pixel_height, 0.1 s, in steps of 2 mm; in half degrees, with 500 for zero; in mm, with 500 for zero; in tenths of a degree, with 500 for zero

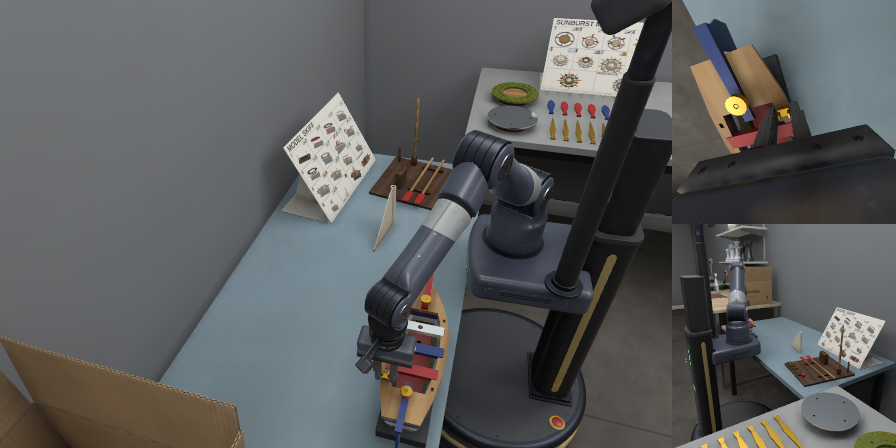R 65 907 593, 0 100 0, -96 0 29, 20. Base. Camera 1788, -3 64 77, 100 4 0

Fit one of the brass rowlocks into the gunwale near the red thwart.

R385373440500500500514 B500500500
